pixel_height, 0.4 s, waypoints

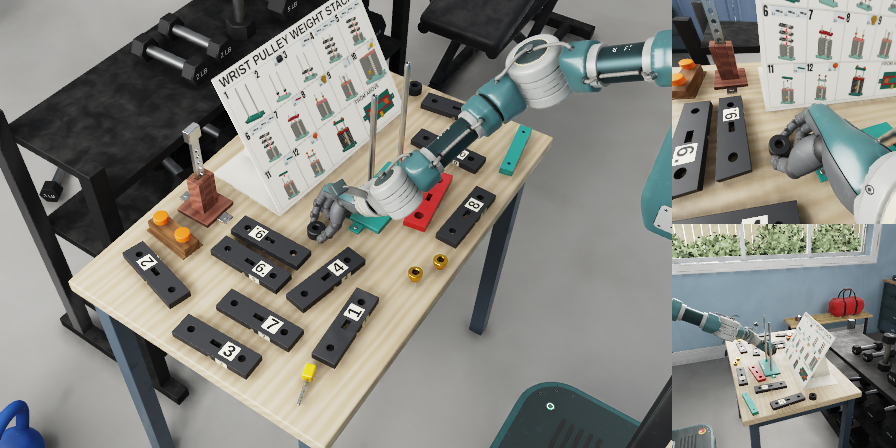R -33 1093 964, -47 87 -17, -34 0 94, 17, tips 16 23 124, 15 68 125, 6 44 67, -9 41 58, -21 40 53. Base. Camera 1108, 0 75 67, 100 0 0

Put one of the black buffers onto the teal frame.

R315206080500500500486t501508499i501493498m500501497r499501498l500501498 B500500500
